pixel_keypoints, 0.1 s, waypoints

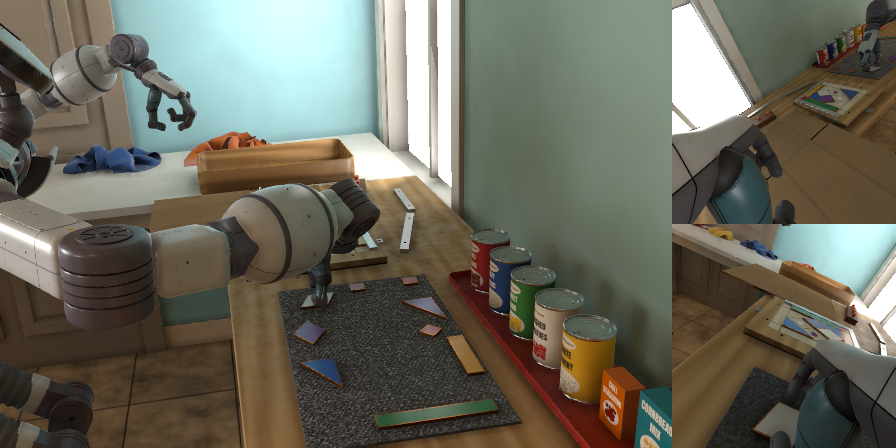R -39 140 1400, -11 93 35, -14 -36 92, 30, tips 25 23 134, 24 93 135, 9 55 92. L -442 -251 1929, 3 98 19, -98 0 18, 19, tips 25 -31 133, 25 -86 135, 9 -54 93. Camera 641, -6 -93 -35

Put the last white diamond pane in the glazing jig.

R485524502481618499478599503t500499501i500500500m500500500 L333293500329361501344360500i500500500m499500499
